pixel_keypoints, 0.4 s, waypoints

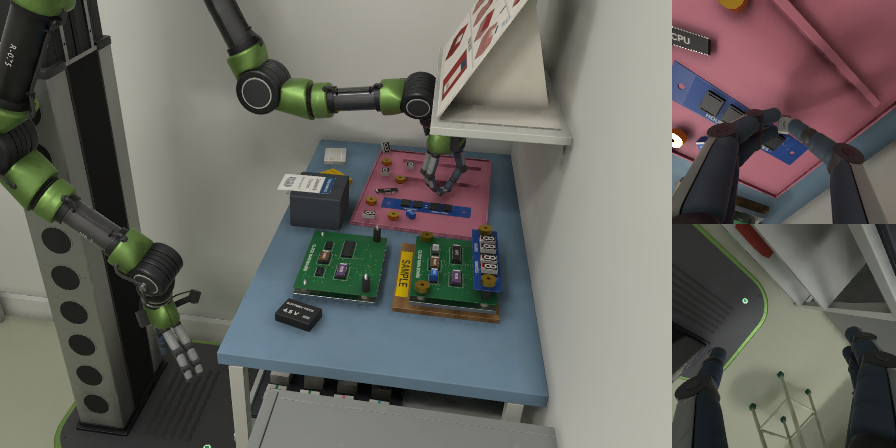R -321 276 1294, 22 91 34, 60 15 -79, 126, tips 0 -75 146, 12 74 147, -12 74 147. L 244 -86 1453, 2 87 50, 94 -19 29, 9, tips 0 13 145, 12 -12 147, -12 -13 146. Base. Camera 1503, 2 -86 -51

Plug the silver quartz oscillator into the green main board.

R324624500i500500500m500500500 L570370481567441486565447480t500493497i500506498m500506498 B500500500
